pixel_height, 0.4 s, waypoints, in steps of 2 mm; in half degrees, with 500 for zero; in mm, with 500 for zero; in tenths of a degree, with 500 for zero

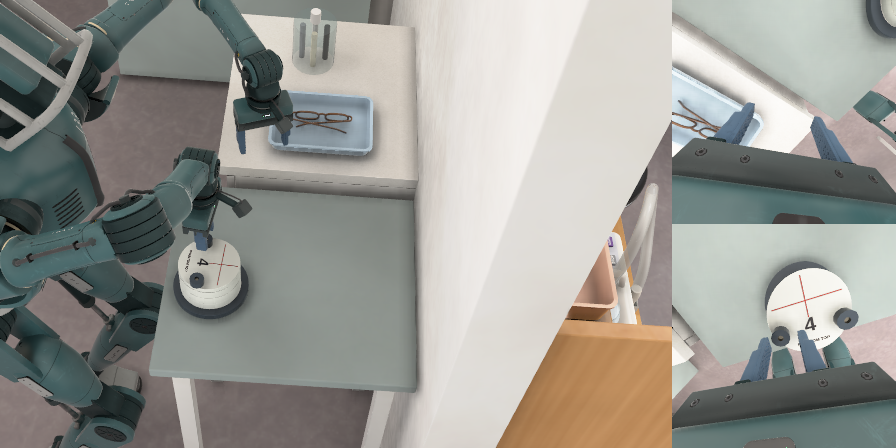R -160 1404 1005, 0 100 1, -16 1 -99, 38. L -57 1378 1227, 1 100 1, -95 1 -31, 80. Base. Camera 2347, 5 80 60, 100 -7 0

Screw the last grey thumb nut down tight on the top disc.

R205266487499501500542 L263142484 B499500500
